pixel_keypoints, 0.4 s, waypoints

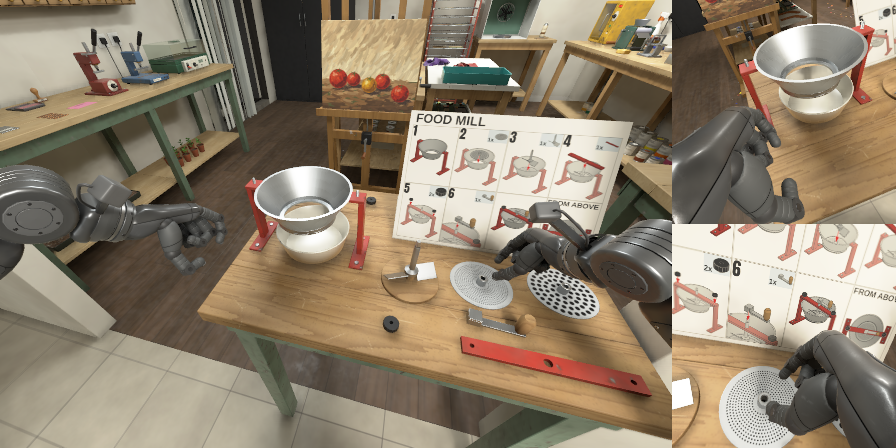R 317 82 501, -33 57 75, 49 -58 65, 17, tips 15 24 124, 15 69 126, 6 44 75, -10 40 66, -21 39 60. L -214 55 455, 43 75 50, -25 63 -73, 25, tips 16 -19 106, 16 -74 107, 6 -44 75, -10 -40 66, -21 -39 60. Base. Camera 1276, -2 -76 -65

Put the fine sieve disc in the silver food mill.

R711527534653584525655562531t500500499i500500500m500500499r500500500l500500500 L326464500371557505384534496t500499500i499500500m500500500r500500499l500500500 B500500500
